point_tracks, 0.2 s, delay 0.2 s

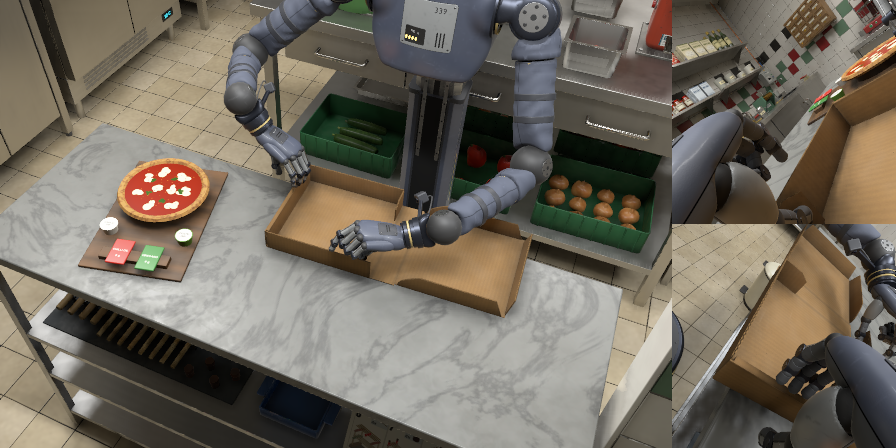R -111 -122 1607, 1 71 70, 91 28 -30, 43, tips 15 18 124, 21 76 125, 4 75 124, -12 77 122, -28 79 109. L 19 62 1447, -64 56 52, 76 41 50, 31, tips 17 -15 124, 15 -78 125, 6 -43 74, -10 -40 66, -21 -39 60. Base. Camera 1149, 1 -69 -72
0: (285.8, 132.2, 1.523)
1: (277.4, 169.1, 1.617)
2: (300.5, 175.9, 1.598)
3: (0.015, 0.018, 0.124)
4: (0.021, 0.076, 0.125)
5: (0.004, 0.075, 0.124)
6: (-0.012, 0.077, 0.122)
7: (-0.028, 0.079, 0.109)
10: (381.5, 220.6, 1.384)
11: (352.6, 256.1, 1.459)
12: (334.9, 247.0, 1.434)
13: (0.017, -0.015, 0.124)
14: (0.015, -0.078, 0.125)
15: (0.006, -0.043, 0.074)
16: (-0.010, -0.040, 0.066)
17: (-0.021, -0.039, 0.060)
base: (0.000, 0.000, 0.000)

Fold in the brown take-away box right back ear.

0: (285.8, 134.9, 1.524)
1: (275.0, 169.7, 1.621)
2: (301.2, 178.1, 1.601)
5: (0.003, 0.090, 0.129)
10: (381.5, 213.5, 1.368)
11: (352.0, 249.4, 1.443)
12: (335.6, 241.2, 1.420)
13: (0.015, -0.019, 0.124)
14: (0.016, -0.077, 0.125)
16: (-0.010, -0.040, 0.067)
17: (-0.021, -0.039, 0.059)
